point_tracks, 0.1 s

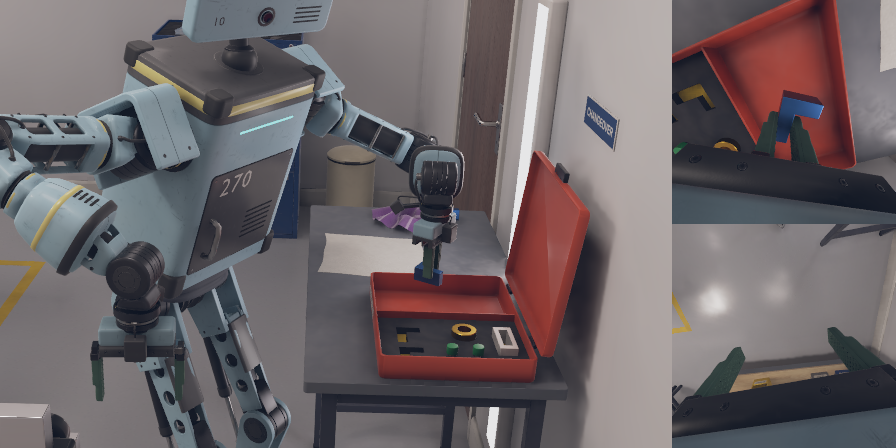R -308 262 1415, -5 93 36, 99 1 11, 110. L 203 99 1928, -4 93 37, 53 -29 80, 17. Base. Camera 887, 4 -93 -36
0: (136.5, 322.0, 1.372)
1: (96.3, 390.6, 1.408)
2: (180.7, 389.9, 1.422)
10: (434.4, 216.9, 1.884)
11: (433.7, 266.4, 1.943)
12: (426.0, 272.2, 1.913)
base: (0.000, 0.000, 0.000)

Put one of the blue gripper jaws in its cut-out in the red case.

0: (136.4, 322.1, 1.372)
1: (96.2, 390.7, 1.408)
2: (180.6, 390.0, 1.422)
10: (427.1, 223.4, 1.845)
11: (426.0, 275.5, 1.895)
12: (419.5, 278.0, 1.882)
